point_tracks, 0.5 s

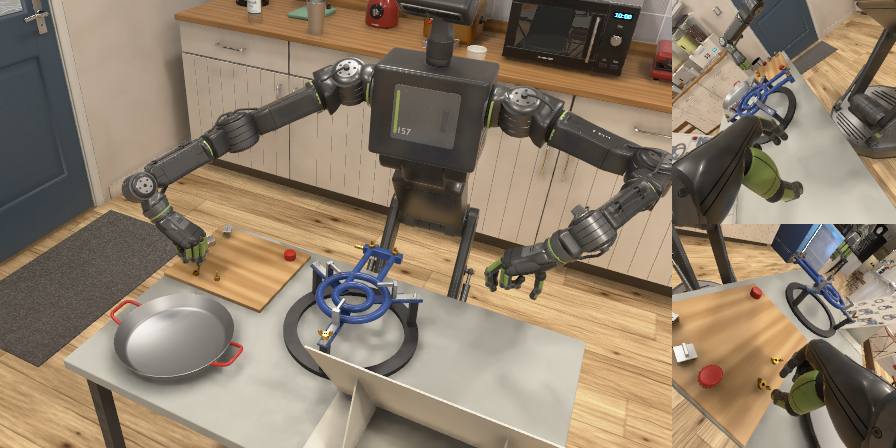R -354 89 1464, -4 83 55, 97 17 -19, 10, tips 15 29 124, 15 65 125, 6 43 74, -10 41 66, -21 39 60. L 377 138 1259, -3 80 59, 93 23 -28, 66, tips 15 -6 124, 23 -87 125, 6 -87 125, -10 -40 66, -22 -39 60. Base. Camera 967, 3 -83 -56
0: (186.6, 218.3, 1.398)
1: (185.7, 257.9, 1.467)
2: (196.8, 260.2, 1.461)
3: (0.015, 0.029, 0.124)
4: (0.015, 0.065, 0.125)
5: (0.006, 0.043, 0.074)
6: (-0.010, 0.041, 0.066)
7: (-0.021, 0.039, 0.060)
10: (525.0, 243.5, 1.188)
11: (533.7, 293.4, 1.247)
12: (492.4, 282.6, 1.271)
13: (0.015, -0.006, 0.124)
14: (0.023, -0.087, 0.125)
15: (0.006, -0.087, 0.125)
16: (-0.010, -0.040, 0.066)
17: (-0.022, -0.039, 0.060)
base: (0.000, 0.000, 0.000)

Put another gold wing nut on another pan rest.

0: (186.9, 230.5, 1.417)
1: (187.7, 268.5, 1.488)
2: (196.6, 271.3, 1.480)
3: (0.014, 0.029, 0.124)
4: (0.015, 0.064, 0.125)
5: (0.007, 0.043, 0.074)
6: (-0.010, 0.040, 0.066)
7: (-0.020, 0.039, 0.059)
10: (525.0, 243.6, 1.188)
11: (533.7, 293.4, 1.247)
12: (492.3, 282.6, 1.271)
14: (0.024, -0.088, 0.126)
15: (0.006, -0.088, 0.125)
16: (-0.010, -0.040, 0.065)
17: (-0.021, -0.039, 0.059)
